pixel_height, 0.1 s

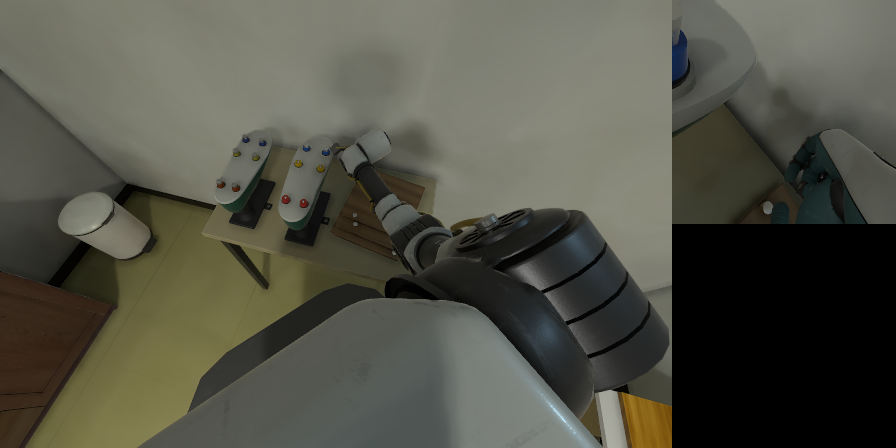R 81 717 619, 0 100 -1, -4 1 100, 11, tips 17 28 106, 17 65 107, 7 43 74, -10 40 66, -22 39 60. Base. Head -33 61. Camera 785, 0 88 48, 100 0 0

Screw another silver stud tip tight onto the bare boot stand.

R362171031501491500500t500500500i500500500m500500500r499500500l500500500
